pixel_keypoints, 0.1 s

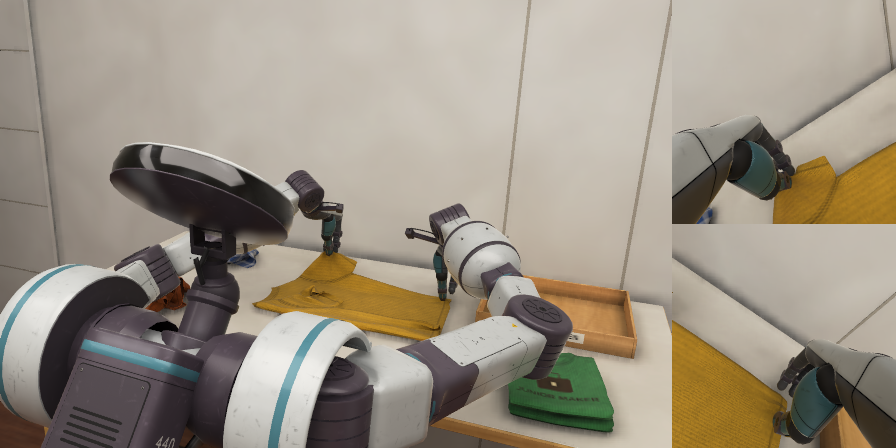R 292 177 1638, -2 95 30, 36 -27 89, 34, tips 19 30 152, 31 85 156, 5 85 155. L -16 70 1757, 3 91 42, -36 41 -84, 0, tips 21 -51 153, 32 -64 155, 6 -63 153. Base. Camera 1487, 3 -95 -30

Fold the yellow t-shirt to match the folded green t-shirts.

R610534502605602504608592500t500500500i499500500m500500500 L492478500t505466484i496522489m501508495 B500500500
